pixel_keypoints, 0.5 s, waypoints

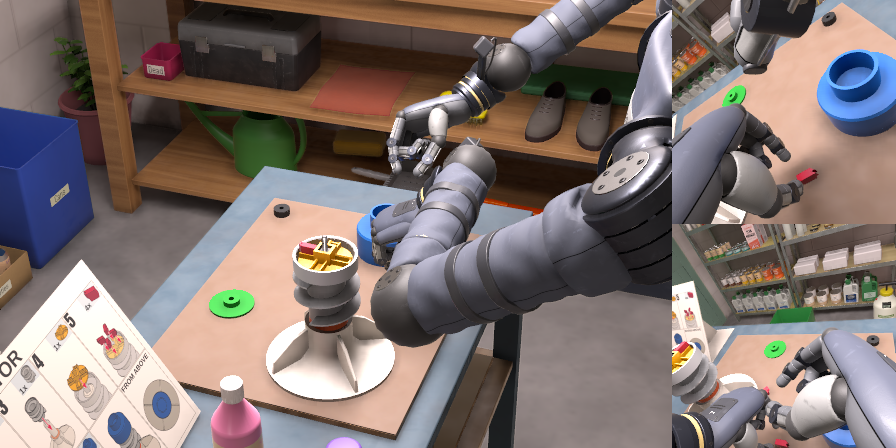R 108 -84 1666, -27 91 -32, -94 -16 31, 7, tips 15 31 124, 15 63 125, 7 43 74, -10 40 66, -21 39 60. L 98 61 1686, 5 80 60, 95 14 -28, 12, tips 15 -28 125, 15 -66 126, 6 -44 74, -10 -40 66, -22 -39 59. Base. Camera 1040, -4 -84 -54

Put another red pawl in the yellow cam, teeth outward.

R591309501579415501564412500t500500500i500499500m500500500l501500499 L562493513575590512553584513t500501499i500500499m500500500r500500500l500500500 B500500500
